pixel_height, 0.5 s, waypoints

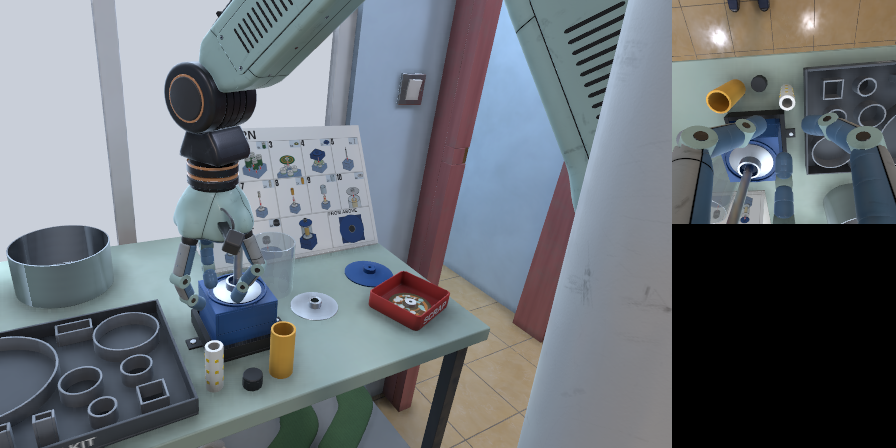R -126 341 509, 1 100 0, -100 1 6, 39, tips 0 -28 146, 24 14 146, -24 14 146. Camera 503, 4 41 91, 99 -10 0

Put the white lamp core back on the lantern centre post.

R213333095499433501501t500500500i500500500m501499500
